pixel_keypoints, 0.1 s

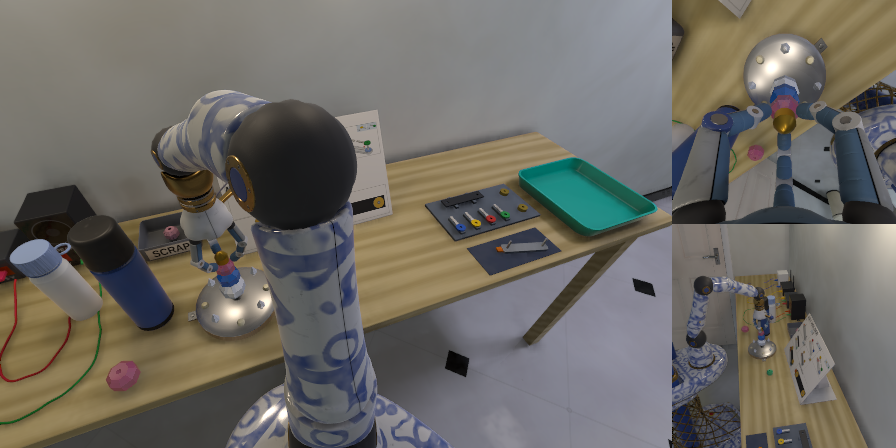R -237 67 671, 0 70 71, 58 58 -57, 33, tips 0 -25 147, 22 12 147, -21 12 147. Base. Camera 1562, 0 -71 -70

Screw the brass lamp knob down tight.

R368484500379534502391560499t500500500i501500500m500500500 B500500500
